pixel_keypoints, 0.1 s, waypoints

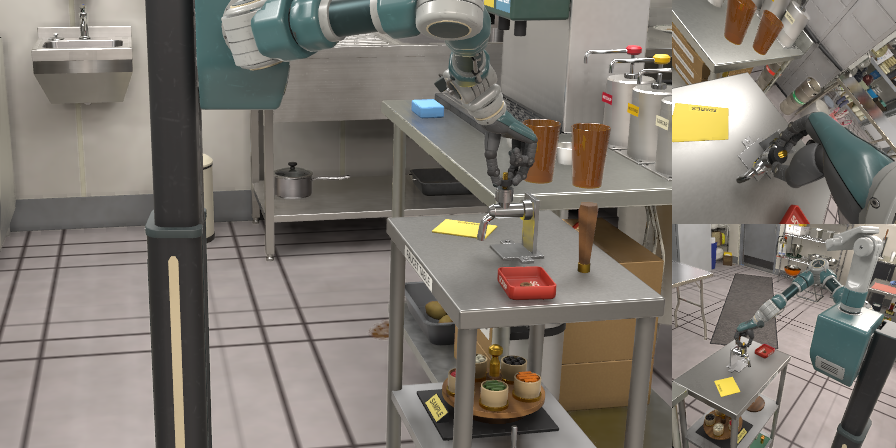R 310 -84 1986, -2 96 29, 86 -14 49, 21, tips 15 28 124, 24 65 126, 7 65 126, -10 40 66, -21 39 60. Base. Camera 652, 1 -96 -30

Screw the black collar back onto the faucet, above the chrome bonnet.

R670335500660431504673430496t501510497i499496498m499494497r500500497l501500497 B500500500
